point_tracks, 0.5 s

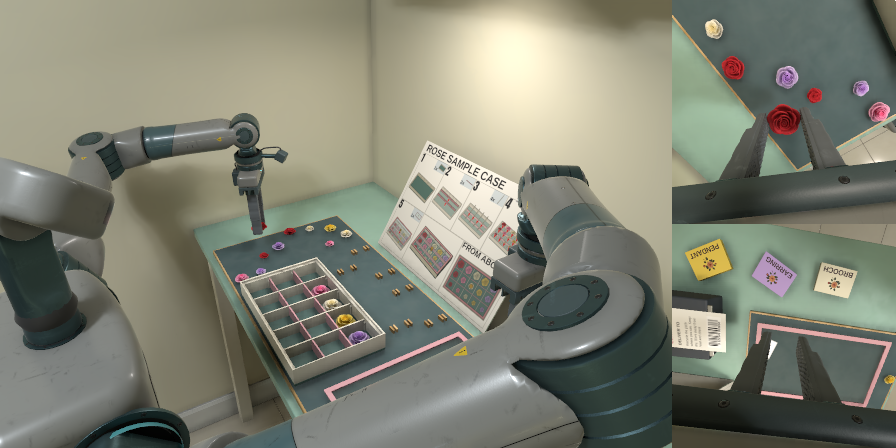R 289 185 773, 5 87 49, -89 27 -38, 34. L -203 2 1335, 6 87 49, 1 49 -87, 43. Base. Camera 727, -5 -87 -49
0: (535.5, 280.0, 0.714)
1: (537.2, 337.7, 0.783)
2: (510.9, 350.3, 0.763)
10: (251.6, 182.4, 1.276)
11: (256.4, 229.8, 1.307)
12: (259.3, 218.1, 1.362)
base: (0.000, 0.000, 0.000)

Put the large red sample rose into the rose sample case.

0: (536.0, 280.3, 0.715)
1: (537.5, 337.9, 0.784)
2: (511.3, 350.4, 0.764)
10: (280.7, 197.9, 1.183)
11: (282.1, 248.5, 1.215)
12: (288.7, 235.3, 1.268)
